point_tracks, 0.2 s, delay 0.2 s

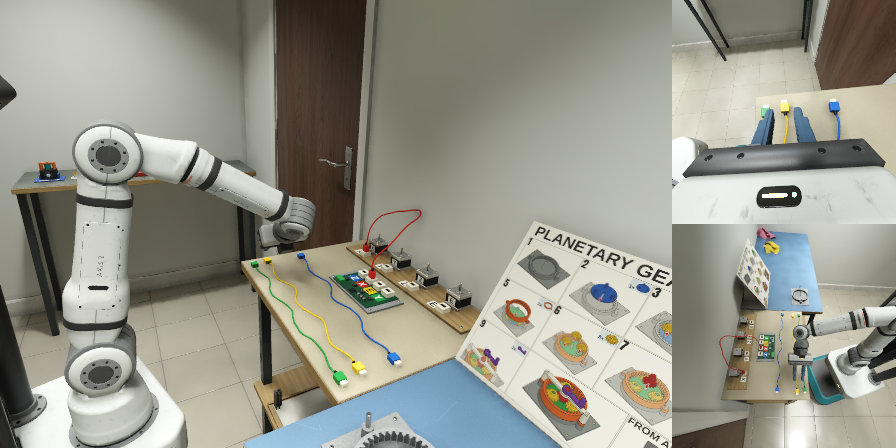R -170 57 1038, -39 33 86, 89 -13 45, 28. Camera 495, 4 -94 -35
0: (284.1, 230.5, 0.935)
1: (263.3, 245.7, 1.028)
2: (280.3, 243.0, 1.049)

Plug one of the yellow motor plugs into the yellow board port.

0: (281.5, 233.6, 0.955)
1: (261.2, 248.3, 1.047)
2: (277.9, 245.5, 1.069)
